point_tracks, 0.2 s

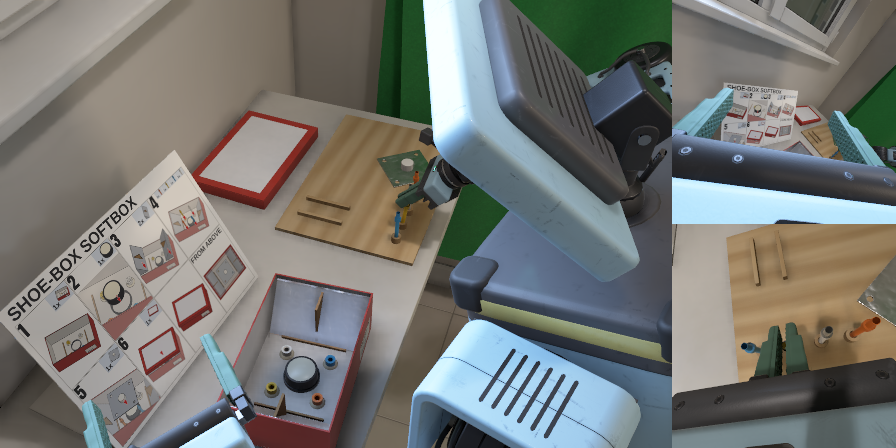R 137 -50 1422, -64 37 68, 35 -65 68, 6. L -169 147 653, -45 -56 69, 86 -48 17, 110. Base. Camera 1027, 0 -73 -69
0: (447.3, 173.5, 1.341)
1: (401.1, 202.2, 1.413)
2: (404.8, 194.0, 1.431)
10: (192.8, 488.2, 0.570)
11: (215.1, 345.7, 0.664)
12: (88.5, 418.4, 0.642)
base: (0.000, 0.000, 0.000)

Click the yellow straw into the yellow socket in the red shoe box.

0: (448.9, 163.1, 1.323)
1: (402.4, 191.7, 1.397)
2: (405.3, 185.6, 1.411)
10: (192.8, 488.4, 0.570)
11: (215.1, 345.8, 0.664)
12: (88.5, 418.5, 0.642)
